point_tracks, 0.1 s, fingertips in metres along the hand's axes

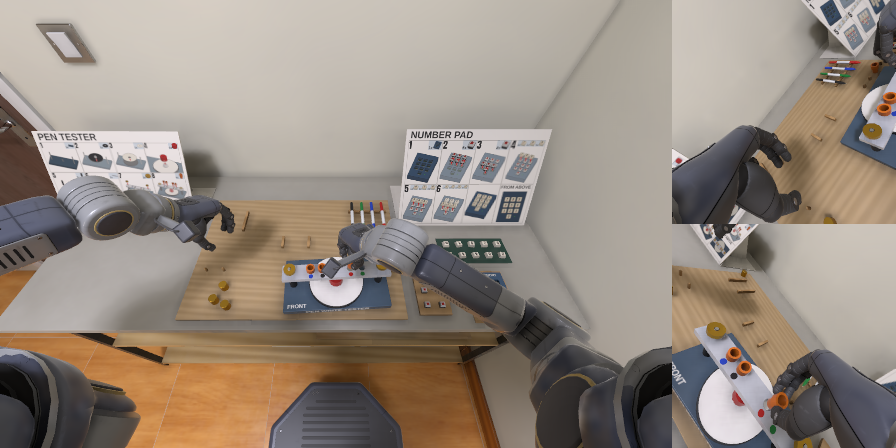R 36 85 606, 0 62 79, -40 -72 57, 13, tips 15 32 124, 24 58 125, 6 60 125, -10 43 56, -22 42 51. L -261 28 570, 0 62 79, -38 73 -57, 38, tips 15 -20 125, 24 -74 125, 6 -73 125, -10 -40 66, -21 -39 59. Base. Head 0 52. Camera 675, 0 -62 -79
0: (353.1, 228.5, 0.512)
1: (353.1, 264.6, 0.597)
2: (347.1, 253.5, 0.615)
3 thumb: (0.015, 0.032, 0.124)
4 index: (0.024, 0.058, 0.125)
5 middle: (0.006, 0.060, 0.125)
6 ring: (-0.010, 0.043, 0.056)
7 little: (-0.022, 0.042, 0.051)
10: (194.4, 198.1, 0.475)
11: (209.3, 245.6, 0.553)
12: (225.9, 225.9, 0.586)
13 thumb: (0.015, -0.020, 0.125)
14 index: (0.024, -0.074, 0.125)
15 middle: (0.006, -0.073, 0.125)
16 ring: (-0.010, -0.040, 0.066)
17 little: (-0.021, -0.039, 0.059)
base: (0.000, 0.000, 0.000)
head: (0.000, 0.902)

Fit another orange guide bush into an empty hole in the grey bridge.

0: (351.9, 228.4, 0.514)
1: (351.7, 262.7, 0.602)
2: (348.0, 256.0, 0.613)
3 thumb: (0.016, 0.046, 0.119)
4 index: (0.023, 0.050, 0.122)
5 middle: (0.006, 0.053, 0.122)
6 ring: (-0.010, 0.042, 0.056)
10: (194.5, 198.1, 0.475)
11: (209.2, 245.7, 0.553)
12: (226.0, 225.8, 0.586)
